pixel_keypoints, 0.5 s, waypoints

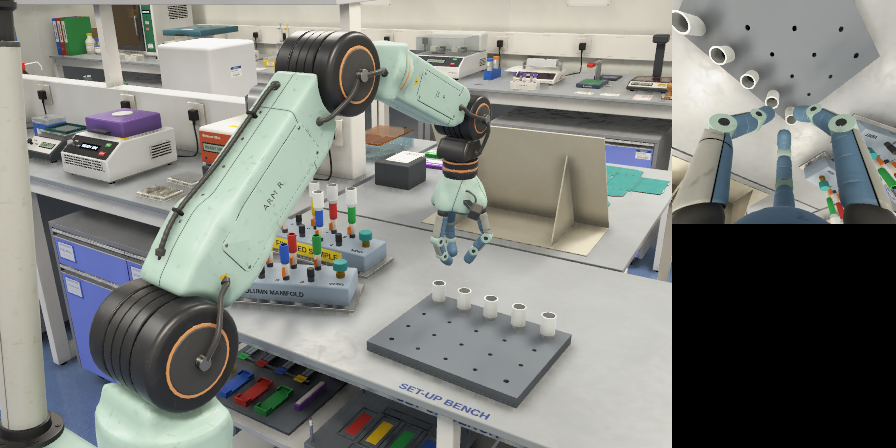R 216 54 1181, 3 93 38, -92 -12 37, 26, tips 0 -21 147, 18 10 147, -18 11 147. Base. Camera 635, -4 -93 -37

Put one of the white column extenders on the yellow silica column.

R716504441722604444697598443i500500500m500500500
